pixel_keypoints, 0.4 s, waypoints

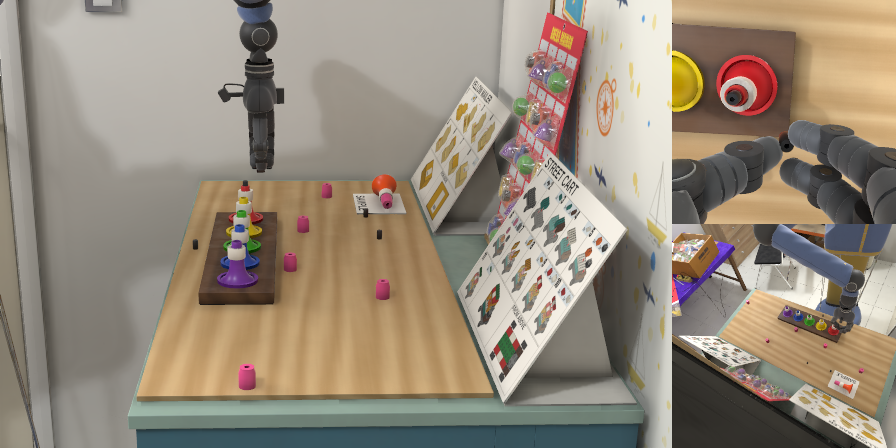R -156 -134 2153, 0 95 32, -4 -32 95, 0, tips 0 -13 176, 15 12 178, -15 8 177. Base. Camera 695, 1 -95 -31

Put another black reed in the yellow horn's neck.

R418330458419419460419416458t500502499i500496499m500500500 B500500500
